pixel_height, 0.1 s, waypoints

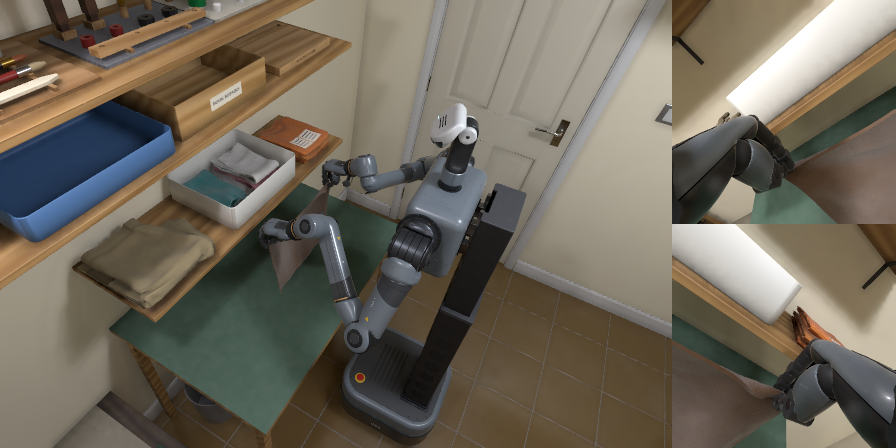R 34 1052 1271, -22 96 18, -75 -28 60, 0, tips 16 33 123, 24 50 125, 6 49 126, -13 48 121. L -143 1053 954, -25 96 11, 88 28 -38, 0, tips 14 -47 120, 24 -48 123, 6 -60 124, -13 -50 121. Base. Camera 1365, 5 71 70, 100 -7 0

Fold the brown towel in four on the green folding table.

R326181313500500500499t505532486i498479490m500488493r500500500 L271240312t507478488i498515492m500510495r500500500 B500500499
